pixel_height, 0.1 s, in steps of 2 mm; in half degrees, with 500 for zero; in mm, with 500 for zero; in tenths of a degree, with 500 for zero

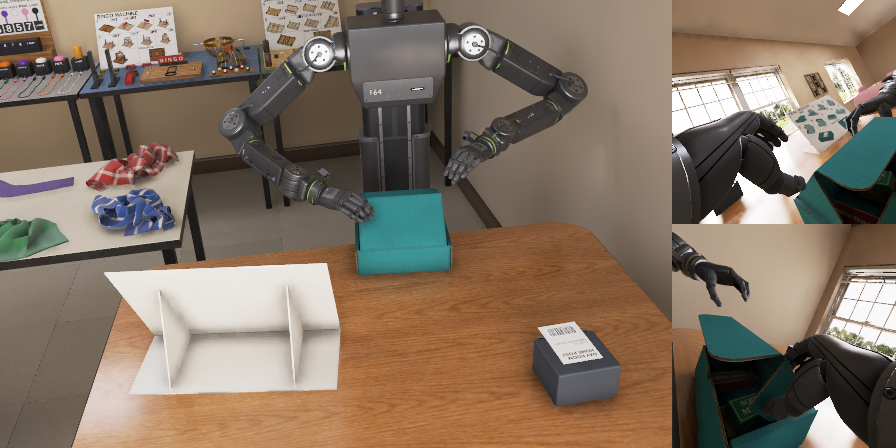R 8 798 1526, 65 75 -11, 53 -55 -64, 50, tips 13 8 105, 18 70 105, 4 71 105, -10 72 102, -22 70 93. L 234 719 1552, -60 69 -41, 31 67 67, 50, tips 12 -8 105, 18 -70 105, 4 -71 105, -10 -71 102, -23 -73 92. Base. Camera 1666, -4 47 88, 100 8 0

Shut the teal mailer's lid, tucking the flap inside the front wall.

R362215433502500500496t501501500i500497500m500500500r500499500l500501499 L448174476504494500501t500500500i500500500m500499500r500500500 B500500500
